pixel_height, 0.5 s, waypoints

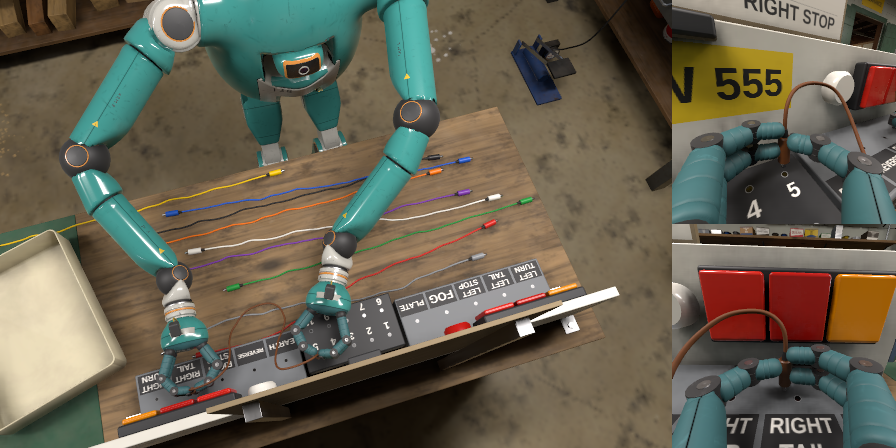R -255 1035 41, 27 0 -96, -96 -7 -27, 4, tips 0 -10 128, 12 10 129, -12 12 130. L -22 1025 108, -18 2 -98, -98 3 18, 3, tips 0 12 130, 12 -8 131, -12 -10 131. Base. Camera 1110, 1 94 35, 100 -1 0

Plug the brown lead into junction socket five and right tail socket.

R186392073500500500496t500517489i500487492m500484491 L316357079500500500497t500480485i500516490m500517489 B499500500
